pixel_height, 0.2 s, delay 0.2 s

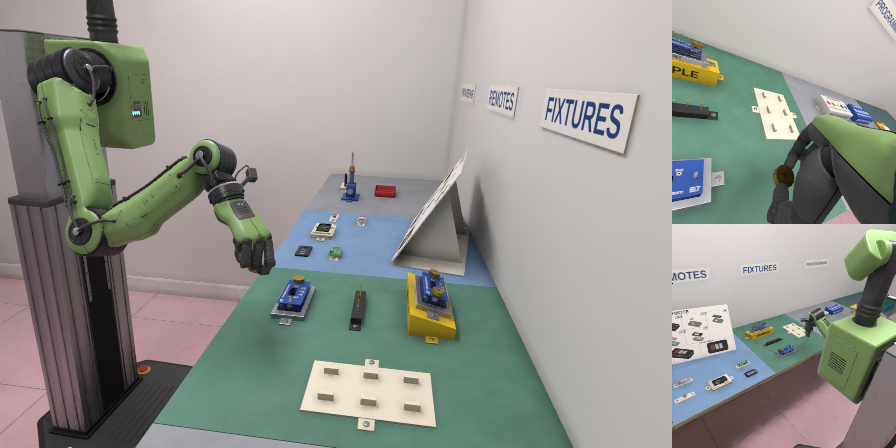R -139 350 754, 0 100 0, 69 0 -73, 10, tips 18 28 107, 18 63 108, 7 44 66, -10 41 59. Base. Camera 475, 1 31 95, 100 -4 0

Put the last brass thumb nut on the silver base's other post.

R252272126500500500497t501501499i501496498m500500500r500500500 B511501563
